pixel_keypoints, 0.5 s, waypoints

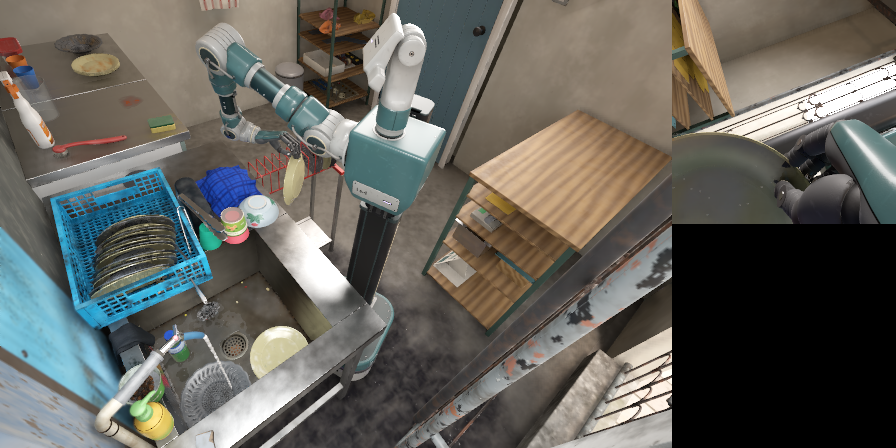R -155 -231 1232, 54 81 23, 84 -50 -20, 0, tips 17 58 119, 21 71 125, 4 68 125, -13 64 121, -28 68 109. Base. Camera 1251, 9 -66 -75

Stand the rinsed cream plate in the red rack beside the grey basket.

R439326569457367585462362588t502516489i499487497m500494498r500498499l500500500 B500500500
